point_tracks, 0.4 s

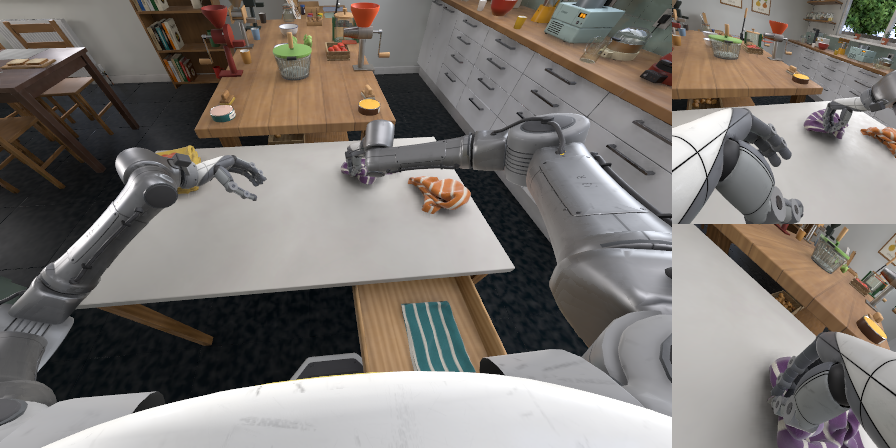R 66 -192 831, -2 60 80, -30 -76 57, 0, tips 18 47 132, 24 60 135, 6 60 134, -11 57 132. L -218 -101 611, 70 47 53, -8 80 -60, 49, tips 13 -18 134, 25 -83 136, 6 -84 135, -11 -84 131. Base. Camera 1415, 0 -60 -80
0: (355.8, 142.6, 0.735)
1: (353.7, 173.1, 0.825)
2: (351.8, 169.7, 0.837)
3: (0.018, 0.047, 0.132)
4: (0.024, 0.060, 0.135)
5: (0.006, 0.060, 0.134)
6: (-0.011, 0.057, 0.132)
10: (211.1, 158.5, 0.547)
11: (251.1, 195.1, 0.590)
12: (258.6, 177.4, 0.632)
13: (0.013, -0.018, 0.134)
14: (0.025, -0.083, 0.136)
15: (0.006, -0.084, 0.135)
16: (-0.011, -0.084, 0.131)
base: (0.000, 0.000, 0.000)

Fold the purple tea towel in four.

0: (359.7, 127.7, 0.681)
1: (352.1, 162.7, 0.766)
2: (350.1, 159.1, 0.778)
3: (0.019, 0.059, 0.127)
4: (0.023, 0.051, 0.131)
5: (0.006, 0.058, 0.133)
10: (211.0, 158.5, 0.547)
11: (251.1, 195.2, 0.590)
12: (258.6, 177.4, 0.631)
13: (0.013, -0.019, 0.134)
15: (0.006, -0.083, 0.135)
16: (-0.011, -0.084, 0.132)
base: (0.000, 0.000, 0.001)
